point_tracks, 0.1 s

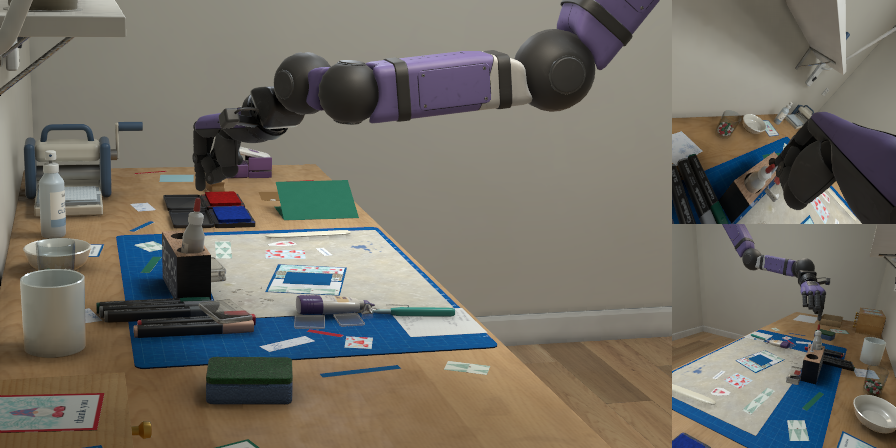R -180 -53 1518, -30 86 41, -60 -50 62, 0, tips 21 45 80, 18 49 119, 6 37 87, -9 31 78, -19 32 71. Camera 1240, 2 -97 -25
0: (225.5, 103.7, 1.469)
1: (206.2, 187.4, 1.511)
2: (198.3, 180.2, 1.524)
3: (0.021, 0.045, 0.080)
4: (0.018, 0.049, 0.119)
5: (0.006, 0.037, 0.087)
6: (-0.009, 0.031, 0.078)
7: (-0.019, 0.032, 0.071)

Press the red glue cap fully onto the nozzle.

0: (225.4, 103.8, 1.469)
1: (206.1, 187.6, 1.512)
2: (198.3, 180.4, 1.524)
